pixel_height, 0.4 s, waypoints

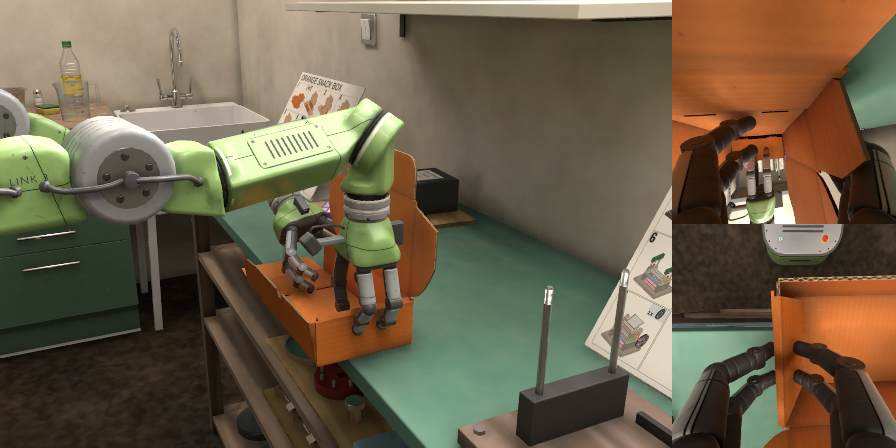R 34 415 809, -1 100 1, -41 -1 91, 15, tips 18 -14 144, 18 17 145, -18 17 145, -18 -14 144. L -16 435 1021, 48 55 -68, 85 -11 51, 62, tips 18 39 147, 18 -39 146, -18 -39 146, -18 39 147. Base. Camera 470, 0 32 95, 100 1 0

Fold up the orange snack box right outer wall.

R367320053499500499485t500508497i500478490m500478490r500515494 L329276026502500499503i500497502m500500500r500499499 B500500500
